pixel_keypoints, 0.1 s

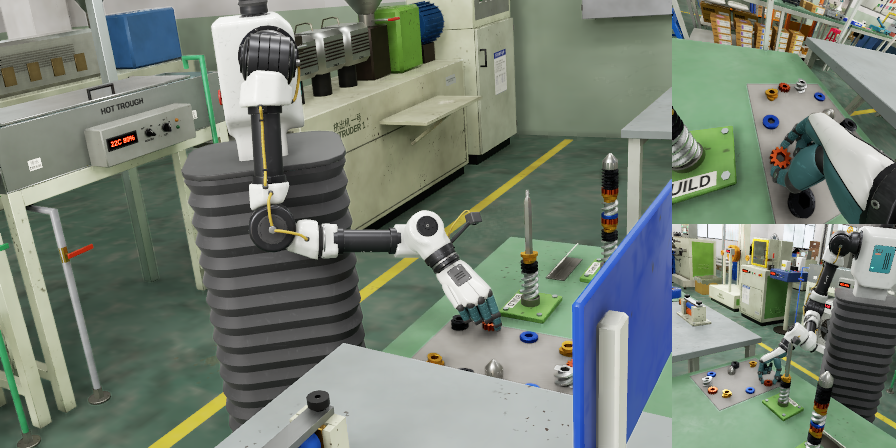R 308 193 1500, 44 80 40, 32 28 -91, 17, tips 15 24 124, 15 69 125, 7 43 69, -10 40 61, -21 39 56. Base. Camera 728, -11 -94 -33

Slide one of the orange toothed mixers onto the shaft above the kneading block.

R630541490650608487655614496t500505499i500495499m500500497r500500498l500501498 B500500500
